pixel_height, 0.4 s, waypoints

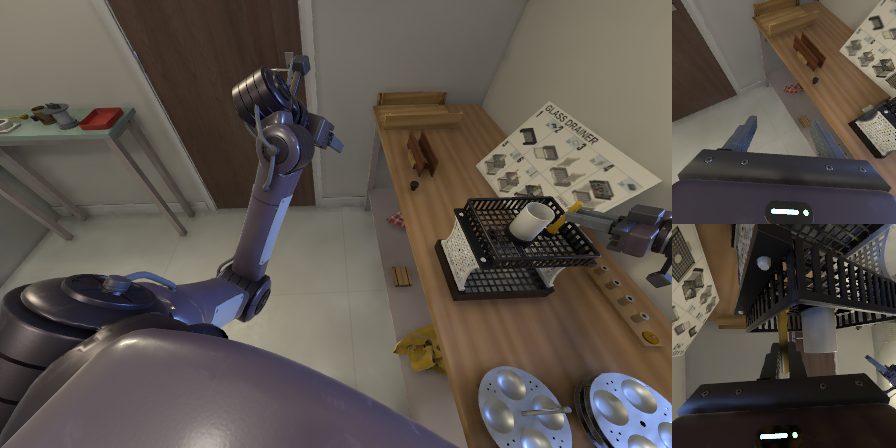R 524 413 365, -48 43 77, -85 1 -53, 11. L -31 317 502, 37 71 60, 85 0 -52, 76. Base. Head 27 50. Camera 666, 0 77 64, 100 0 0

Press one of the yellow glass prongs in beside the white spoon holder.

R573216249496500499489 L322140349500500500500 B500500500
